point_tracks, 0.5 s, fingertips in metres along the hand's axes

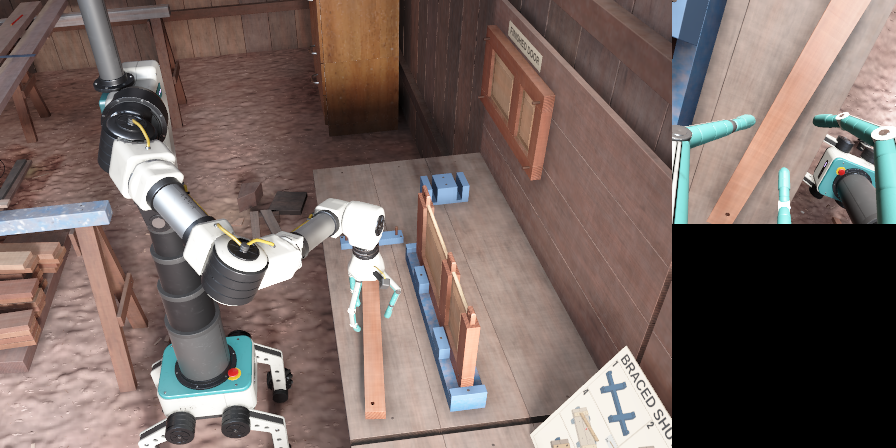R 77 222 1545, 5 78 62, -100 3 5, 81, tips 0 -47 200, 41 24 199, -41 24 199. Base. Camera 1972, -5 -78 -62
0: (365.5, 277.8, 1.470)
1: (387.2, 313.0, 1.542)
2: (345.9, 313.9, 1.547)
3 thumb: (0.000, -0.047, 0.200)
4 index: (0.041, 0.024, 0.199)
5 middle: (-0.041, 0.024, 0.199)
base: (0.000, 0.000, 0.000)

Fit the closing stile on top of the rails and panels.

0: (366.4, 287.9, 1.490)
1: (387.8, 322.1, 1.562)
2: (346.9, 323.0, 1.567)
4 index: (0.041, 0.023, 0.199)
